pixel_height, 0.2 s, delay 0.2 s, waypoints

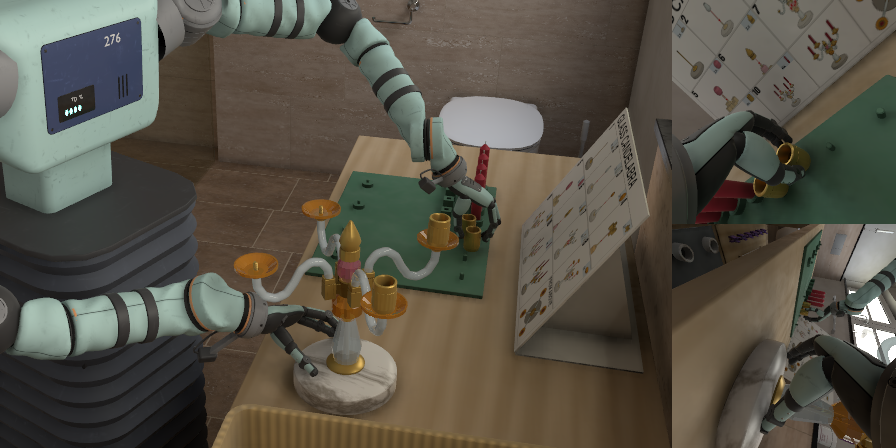R 1 783 1038, 74 59 -32, 44 -8 89, 80, tips 2 -6 103, 13 88 104, 3 85 105. L 271 779 1404, 0 100 0, -100 0 6, 31, tips 13 -17 105, 20 -61 105, 6 -60 106. Base. Camera 818, 1 48 88, 100 -2 0

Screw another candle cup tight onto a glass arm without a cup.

R322357030500500501498t510500501i505497501m500499500 L473233039500499500480t500498499i500507500m500503499 B500500500
